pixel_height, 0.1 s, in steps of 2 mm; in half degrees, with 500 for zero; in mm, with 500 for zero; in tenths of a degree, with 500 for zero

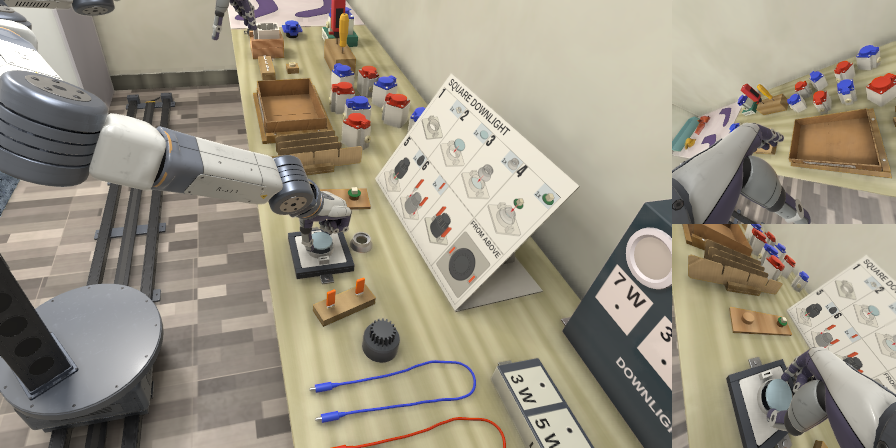R -4 618 652, 1 100 0, 62 -1 79, 28, tips 15 16 125, 15 75 126, 6 44 71, -10 40 63, -21 39 58. L -241 412 1192, 0 100 0, -68 0 -73, 96, tips 15 12 123, 21 -106 124, 4 -106 125, -13 -107 122, -28 -104 102. Base. Camera 1468, 3 67 75, 100 -4 0

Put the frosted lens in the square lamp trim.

R319236424500500500496t500502500i500497500m500500501r500500500l500500500
